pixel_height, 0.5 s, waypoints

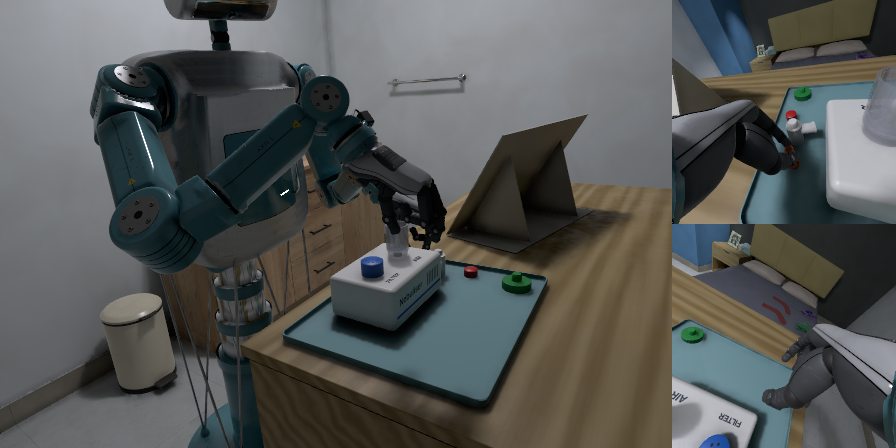R 99 220 618, 16 97 19, 75 0 -66, 35, tips 15 13 124, 15 81 125, 7 44 74. L 144 358 871, -1 88 -47, -100 0 4, 2, tips 15 -33 124, 16 -57 125, 6 -44 72. Base. Camera 406, -3 31 95, 100 8 0

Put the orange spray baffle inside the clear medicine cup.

R413229186500500500499t500500500i500500500m500500500 L417220118500516500498t502486495i502514495m500500495 B500500500
